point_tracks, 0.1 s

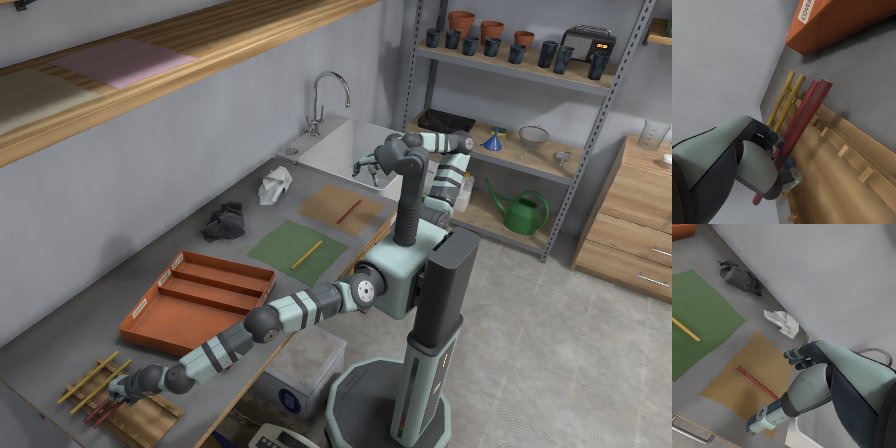R 107 -164 1714, -4 78 62, -77 -42 48, 81, tips 13 -10 103, 18 89 104, 3 90 105, -11 90 102. L -556 467 1234, -28 83 48, 84 45 -30, 1, tips 15 -28 91, 16 -46 92, 6 -37 54, -8 -35 49. Base. Camera 2039, 3 -78 -62
0: (367.1, 149.0, 1.639)
1: (375.6, 183.2, 1.689)
2: (353.5, 173.0, 1.738)
3: (0.013, -0.010, 0.103)
4: (0.018, 0.089, 0.104)
5: (0.003, 0.090, 0.105)
6: (-0.011, 0.090, 0.102)
10: (126.3, 369.4, 1.176)
11: (126.4, 402.7, 1.230)
12: (120.7, 398.1, 1.237)
13: (0.015, -0.028, 0.091)
14: (0.016, -0.046, 0.092)
15: (0.006, -0.037, 0.054)
16: (-0.008, -0.035, 0.049)
base: (0.000, 0.000, 0.000)

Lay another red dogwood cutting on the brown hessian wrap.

0: (367.1, 149.0, 1.639)
1: (375.5, 183.2, 1.689)
2: (353.5, 173.0, 1.737)
10: (125.6, 368.1, 1.172)
11: (125.5, 401.5, 1.227)
12: (120.2, 397.2, 1.233)
13: (0.015, -0.033, 0.089)
14: (0.016, -0.042, 0.090)
